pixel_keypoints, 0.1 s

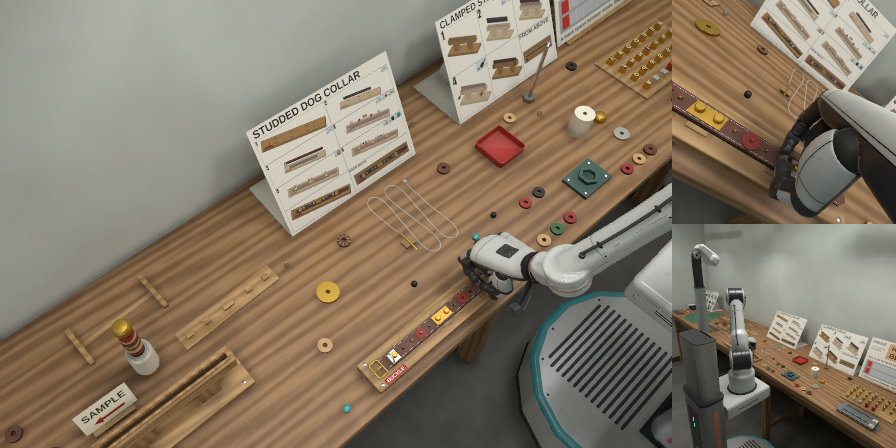R 334 140 1491, -5 50 87, -65 -68 35, 0, tips 24 49 153, 26 77 156, 10 63 89, -14 61 80, -31 60 72. Base. Camera 1361, 0 -53 -85

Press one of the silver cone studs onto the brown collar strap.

R653555502644593501636581503t500498500i500503500m500500500r500500500l501500501 B500500500
